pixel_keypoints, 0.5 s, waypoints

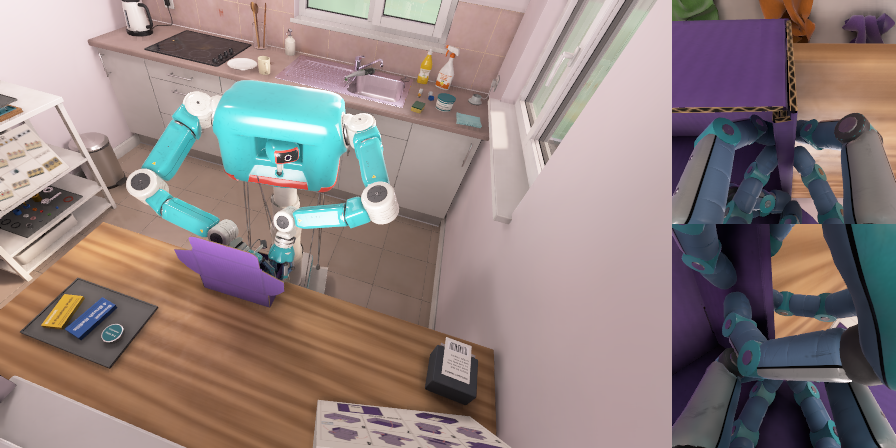R -206 191 1025, 62 76 18, 16 10 -98, 1, tips 0 -6 121, 8 0 122, 0 9 122, -7 0 122. L -193 179 1085, -21 91 36, 83 -3 55, 13, tips 0 15 119, 12 0 119, 0 -12 119, -16 0 120. Base. Camera 1840, 10 -69 -72

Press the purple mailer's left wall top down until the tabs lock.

R408551509433592506432594515t500506496i485500491m500485491r514500492 L447531499444578496439580503t500498499i494501497m501505497r506502497 B500500500
